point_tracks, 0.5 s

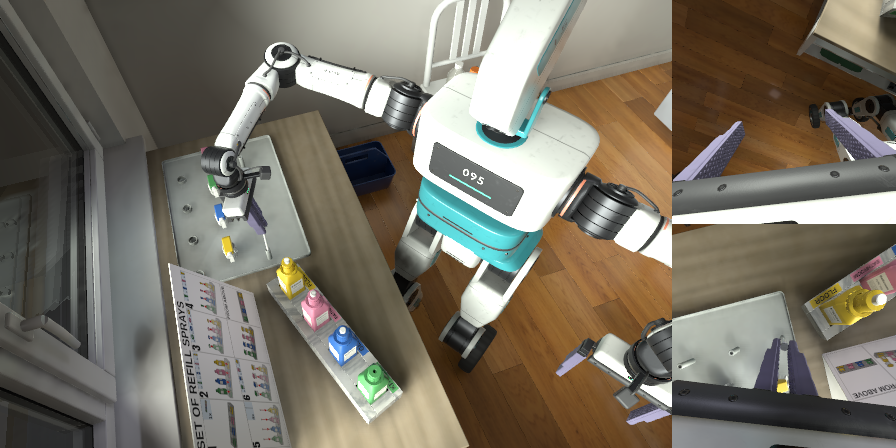R -198 7 1205, 23 56 80, -7 83 -56, 13. L 501 322 873, 2 56 83, -76 -52 37, 128. Base. Camera 1168, -2 -56 -83
0: (242.5, 198.5, 1.110)
1: (261.1, 220.6, 1.215)
2: (259.1, 230.9, 1.196)
10: (628.5, 373.2, 0.773)
11: (559.8, 366.3, 0.900)
12: (635.5, 417.5, 0.845)
base: (0.000, 0.000, 0.000)

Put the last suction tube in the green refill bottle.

0: (239.7, 189.9, 1.082)
1: (258.6, 215.3, 1.183)
2: (257.4, 221.7, 1.172)
